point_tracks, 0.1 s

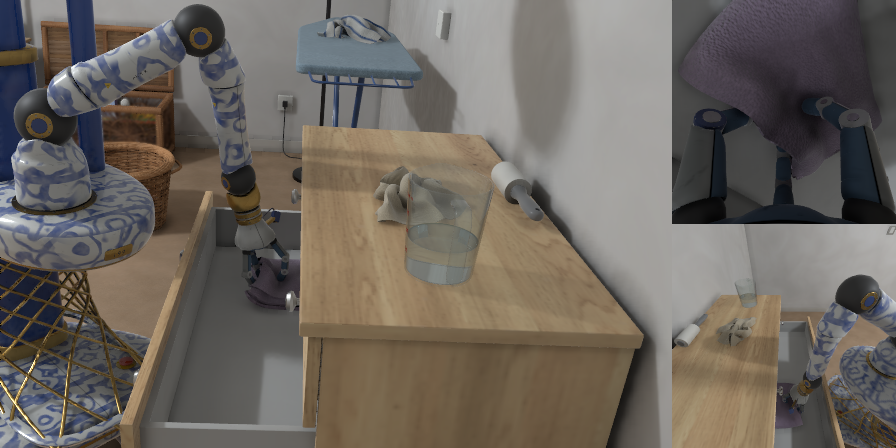R -162 125 1558, 19 89 40, 50 27 -83, 46, tips 0 -32 147, 28 16 147, -25 13 145. Camera 781, 7 -91 -41
0: (252.1, 230.7, 1.509)
1: (258.9, 272.3, 1.585)
2: (270.6, 281.8, 1.530)
3: (0.000, -0.032, 0.147)
4: (0.028, 0.016, 0.147)
5: (-0.025, 0.013, 0.145)

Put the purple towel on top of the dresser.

0: (251.1, 232.9, 1.510)
1: (261.7, 274.4, 1.583)
2: (272.0, 282.3, 1.534)
3: (0.000, -0.027, 0.147)
4: (0.023, 0.014, 0.147)
5: (-0.022, 0.013, 0.146)
